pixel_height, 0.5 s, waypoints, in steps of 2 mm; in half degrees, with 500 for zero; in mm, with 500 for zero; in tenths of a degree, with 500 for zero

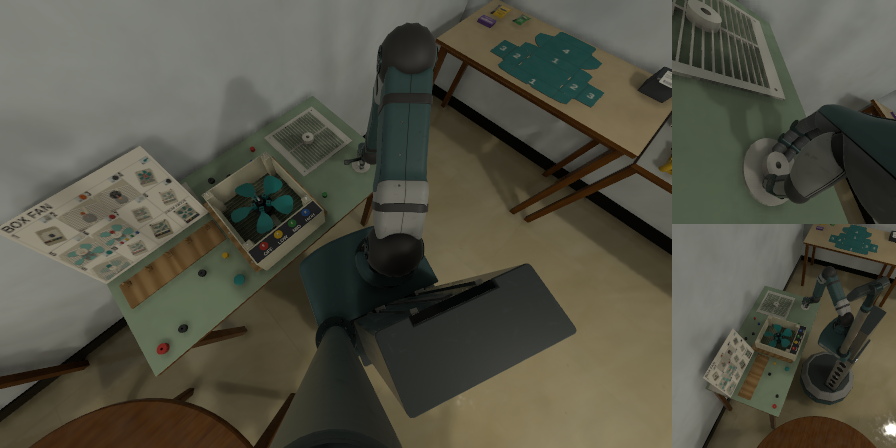R 110 815 603, 0 100 0, 2 0 100, 26, tips 15 26 124, 24 66 125, 6 67 125. Base. Camera 1573, 0 93 36, 100 0 0

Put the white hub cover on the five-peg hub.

R361158393500500500484t501515497i499493498m499493498 B500500500
